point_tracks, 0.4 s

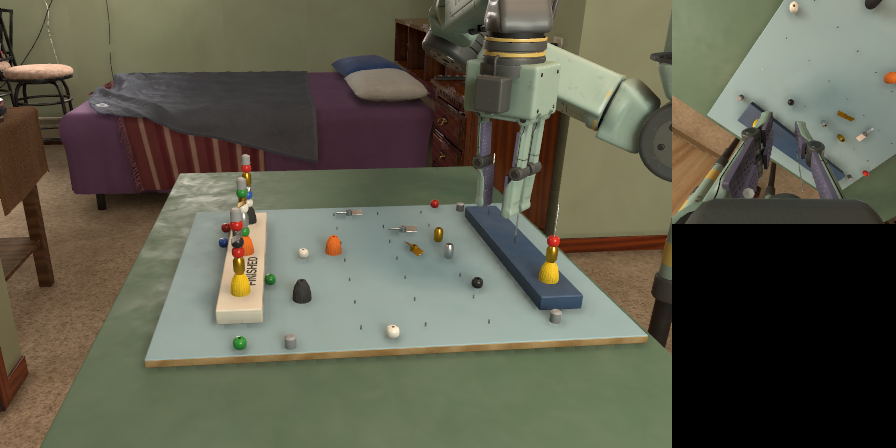R 187 -34 698, 1 93 37, -71 -26 66, 28. Base. Camera 355, 0 -93 -37
0: (509.8, 86.2, 0.653)
1: (518.6, 197.6, 0.682)
2: (481.2, 188.2, 0.713)
base: (0.000, 0.000, 0.000)

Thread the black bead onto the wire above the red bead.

0: (490.1, 130.8, 0.675)
1: (501.0, 235.8, 0.707)
2: (461.8, 227.5, 0.732)
